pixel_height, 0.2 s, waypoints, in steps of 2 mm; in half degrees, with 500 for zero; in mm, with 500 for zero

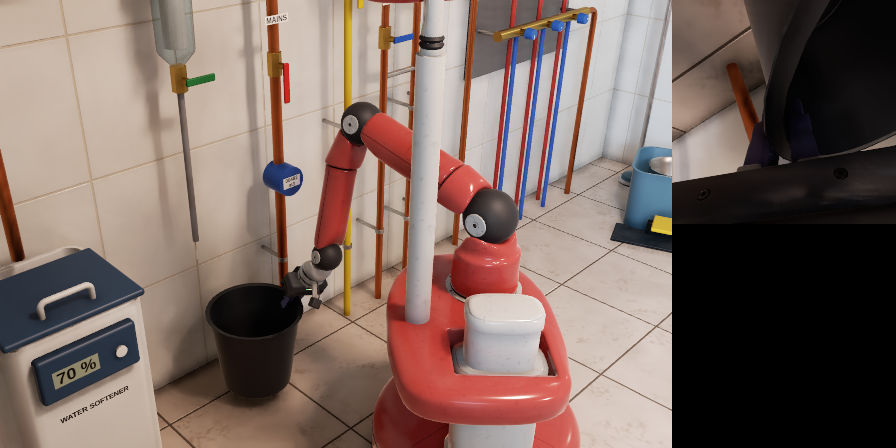R -132 1127 1673, -48 83 29, -81 -28 -52, 11. Camera 1359, 0 47 88, 100 0 0

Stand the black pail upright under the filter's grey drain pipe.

R264312111499511501489
